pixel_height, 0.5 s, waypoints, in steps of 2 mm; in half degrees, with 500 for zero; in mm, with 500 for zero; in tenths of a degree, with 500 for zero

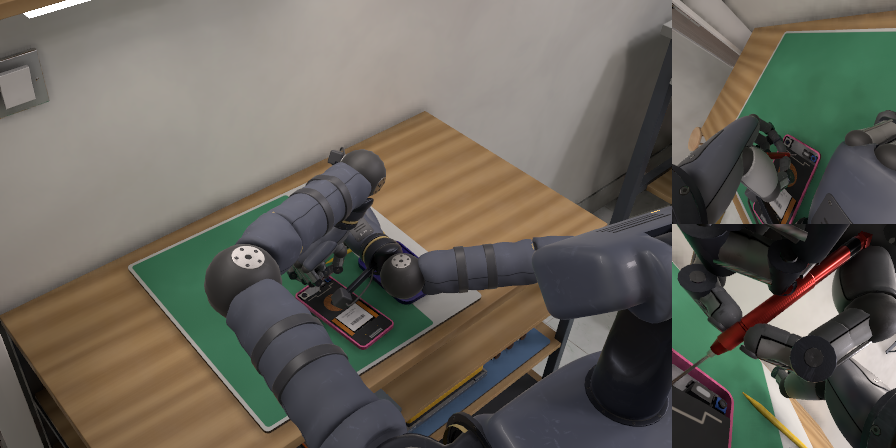R 12 960 1090, -26 64 73, -52 -73 45, 0, tips 35 65 102, 21 42 64, 5 40 64, -10 38 59, -22 38 55. L -2 953 939, 22 97 -3, 94 -21 27, 0, tips 18 -36 107, 19 -57 108, 6 -45 63, -10 -43 56, -22 -42 51. Base. Camera 1796, 2 66 75, 100 -2 0

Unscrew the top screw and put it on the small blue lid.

R329224418t500500500i500500501m500500500r500500500l500500500 L320279423500512500499t501492496i501506497m500500500r500501500l500500500 B500500500
